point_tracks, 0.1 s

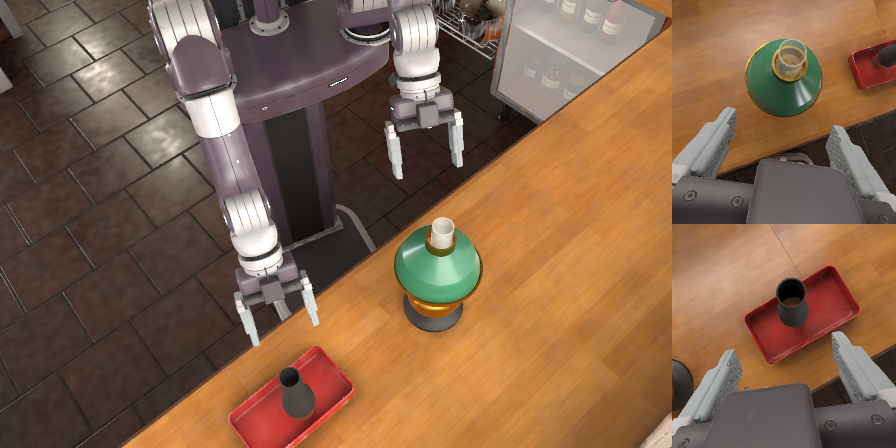R -88 172 1000, 22 87 44, -94 31 -13, 94. L 156 -102 1012, 16 89 43, -98 20 -5, 94. Base. Camera 2021, -7 -57 -82
0: (263.5, 265.5, 0.947)
1: (314.8, 314.0, 1.008)
2: (250.7, 336.0, 0.993)
10: (419.3, 94.2, 0.960)
11: (393.8, 169.7, 1.009)
12: (458.5, 156.6, 1.015)
base: (0.000, 0.000, 0.000)

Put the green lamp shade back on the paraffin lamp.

done
